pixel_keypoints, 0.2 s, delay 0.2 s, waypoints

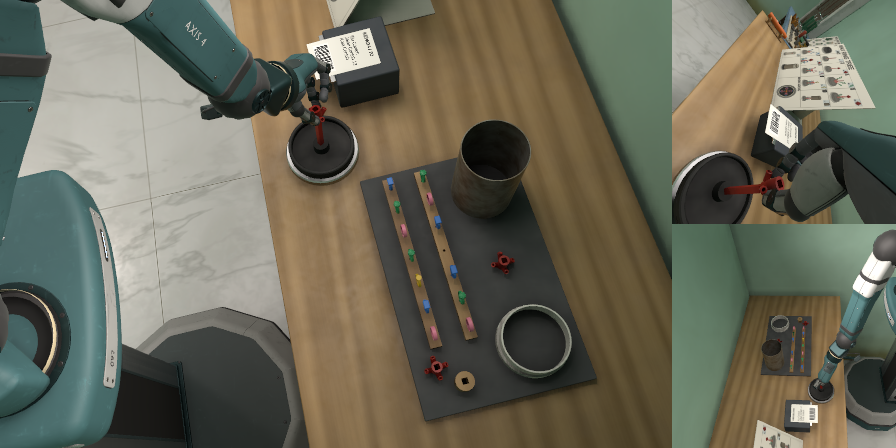R -30 -181 943, 36 42 83, 24 -90 35, 15, tips 16 28 125, 20 55 125, 4 62 111. Base. Camera 945, -8 -36 -93

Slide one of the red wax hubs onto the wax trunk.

R432275503476338506478320498t501505499i500494498m500500500 B500500500
